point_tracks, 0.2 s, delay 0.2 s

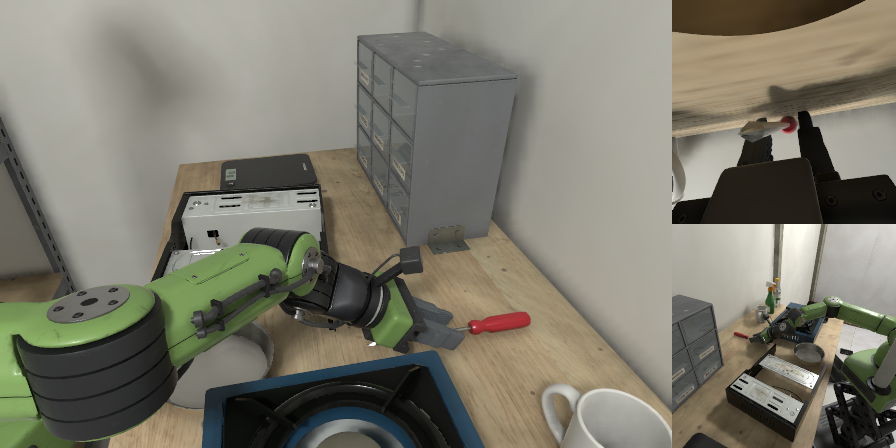R 153 146 616, 84 35 41, -18 -52 83, 29. Camera 1335, -2 -84 -54
0: (375.3, 304.1, 0.567)
1: (452.1, 341.1, 0.596)
2: (438.4, 315.9, 0.636)

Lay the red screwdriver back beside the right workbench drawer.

0: (375.6, 301.4, 0.567)
1: (452.5, 338.7, 0.595)
2: (438.4, 313.2, 0.636)
